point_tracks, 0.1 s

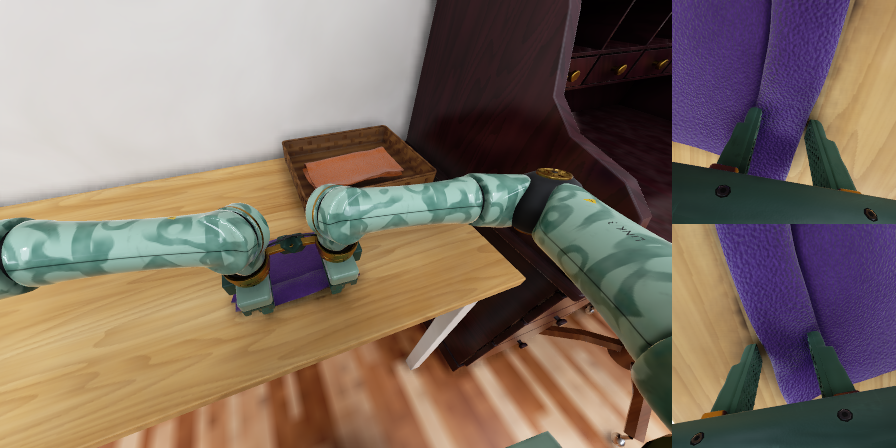R -7 111 503, -5 61 79, -30 -77 57, 43. L -139 142 473, -3 60 80, 30 77 -56, 41. Base. Head -14 46. Camera 1238, 0 -70 -72
0: (334.6, 245.7, 0.408)
1: (336.2, 290.2, 0.485)
2: (327.3, 263.2, 0.521)
10: (248.8, 267.8, 0.377)
11: (266.5, 310.4, 0.456)
12: (262.3, 281.4, 0.490)
base: (0.000, 0.000, 0.000)
head: (-0.250, 0.799)

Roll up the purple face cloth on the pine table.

0: (334.6, 245.8, 0.408)
1: (335.5, 287.9, 0.489)
2: (327.8, 264.4, 0.520)
10: (248.1, 268.5, 0.377)
11: (265.9, 307.9, 0.460)
12: (262.2, 282.7, 0.489)
head: (-0.248, 0.799)
